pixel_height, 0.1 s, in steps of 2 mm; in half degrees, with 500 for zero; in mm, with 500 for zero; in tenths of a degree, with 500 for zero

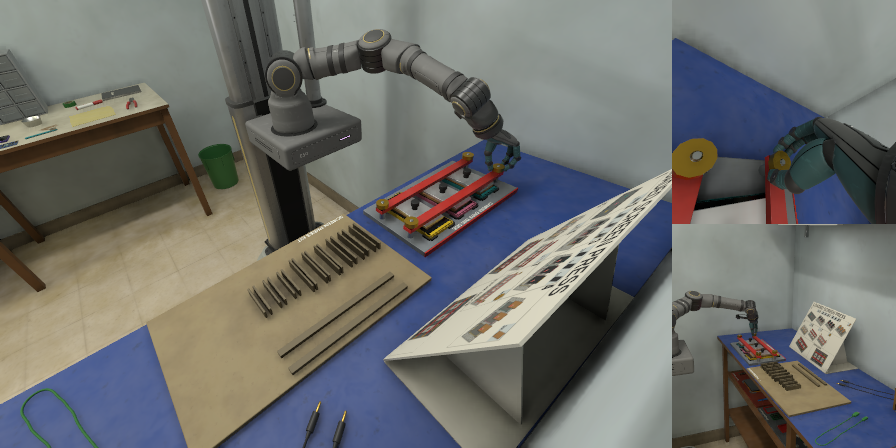R 378 450 721, 0 100 0, 100 0 0, 20, tips 11 24 104, 21 55 105, 5 59 105. Base. Camera 1288, -6 64 76, 100 9 0

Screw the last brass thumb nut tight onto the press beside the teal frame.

R496165419500524500484t505522492i498489496m499488496 B500500500
